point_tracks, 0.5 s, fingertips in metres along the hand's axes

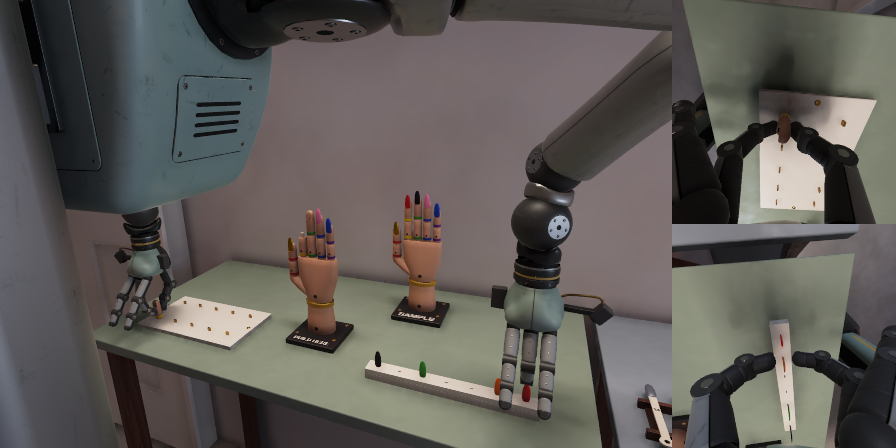R 287 226 636, 1 98 20, -44 19 -88, 16, tips 0 -18 129, 23 103 129, 0 16 131, -23 102 129. L -411 191 979, 5 96 27, 43 -27 86, 8, tips 0 13 143, 23 -97 134, 0 -12 145, -23 -96 134. Base. Camera 473, -5 -96 -27
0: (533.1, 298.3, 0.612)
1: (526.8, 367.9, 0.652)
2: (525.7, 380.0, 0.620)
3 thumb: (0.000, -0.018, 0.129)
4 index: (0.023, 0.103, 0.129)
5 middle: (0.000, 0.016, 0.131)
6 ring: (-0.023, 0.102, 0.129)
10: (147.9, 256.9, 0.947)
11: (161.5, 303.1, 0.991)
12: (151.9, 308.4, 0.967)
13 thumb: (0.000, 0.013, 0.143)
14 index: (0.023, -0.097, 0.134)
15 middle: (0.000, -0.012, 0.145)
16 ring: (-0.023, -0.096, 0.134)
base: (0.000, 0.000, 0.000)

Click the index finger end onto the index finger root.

0: (533.0, 298.2, 0.612)
1: (526.6, 367.8, 0.652)
2: (525.5, 379.9, 0.620)
6 ring: (-0.023, 0.102, 0.130)
10: (147.3, 252.2, 0.943)
11: (159.7, 299.6, 0.984)
12: (152.7, 303.3, 0.967)
13 thumb: (0.000, -0.019, 0.123)
14 index: (0.023, -0.085, 0.142)
15 middle: (0.000, 0.036, 0.106)
16 ring: (-0.023, -0.087, 0.141)
